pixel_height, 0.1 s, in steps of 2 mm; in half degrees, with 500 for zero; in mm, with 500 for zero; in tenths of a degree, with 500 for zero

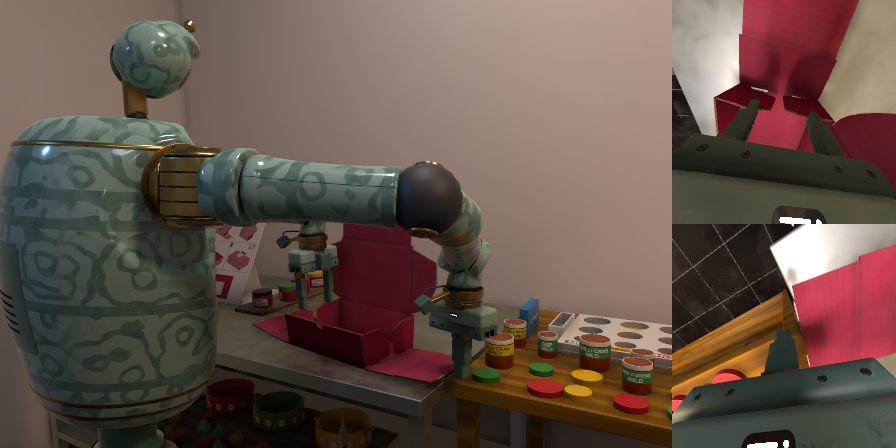R 207 388 943, -3 100 0, -65 -2 76, 0. L -58 331 1243, 2 100 -1, 72 -1 69, 67. Base. Camera 1273, 0 12 99, 100 4 0

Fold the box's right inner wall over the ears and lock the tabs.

R458371438503495499501 L314304466500500501501 B500500500
